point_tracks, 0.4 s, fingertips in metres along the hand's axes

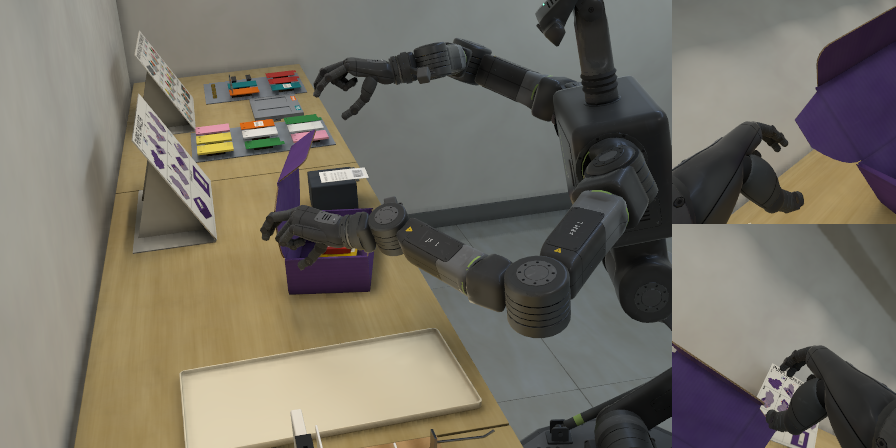R -4 -252 1950, -64 73 24, -76 -59 -26, 60, tips 15 12 125, 23 88 126, 6 86 125, -10 40 66, -21 39 59. L -90 43 1715, -59 57 57, 74 67 9, 68, tips 15 -5 125, 24 -88 125, 6 -88 125, -10 -40 66, -22 -40 59. Base. Camera 1643, -8 -92 -38
0: (370.7, 57.6, 1.921)
1: (347.6, 113.9, 1.961)
2: (318.2, 89.9, 1.940)
3 thumb: (0.015, 0.012, 0.125)
4 index: (0.023, 0.088, 0.126)
5 middle: (0.006, 0.086, 0.125)
6 ring: (-0.010, 0.040, 0.066)
7 little: (-0.021, 0.039, 0.059)
10: (323.7, 208.7, 1.646)
11: (303.4, 262.7, 1.719)
12: (267.6, 230.7, 1.711)
13 thumb: (0.015, -0.005, 0.125)
14 index: (0.024, -0.088, 0.125)
15 middle: (0.006, -0.088, 0.125)
16 ring: (-0.010, -0.040, 0.066)
17 little: (-0.022, -0.040, 0.059)
base: (0.000, 0.000, 0.000)

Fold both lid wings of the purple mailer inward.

0: (363.6, 60.9, 2.012)
1: (344.1, 116.8, 2.045)
2: (312.9, 92.3, 2.019)
3 thumb: (0.015, 0.005, 0.124)
4 index: (0.024, 0.088, 0.126)
5 middle: (0.006, 0.088, 0.126)
10: (323.8, 208.1, 1.650)
11: (303.7, 262.0, 1.723)
12: (267.9, 230.0, 1.715)
13 thumb: (0.015, -0.005, 0.124)
17 little: (-0.021, -0.040, 0.059)
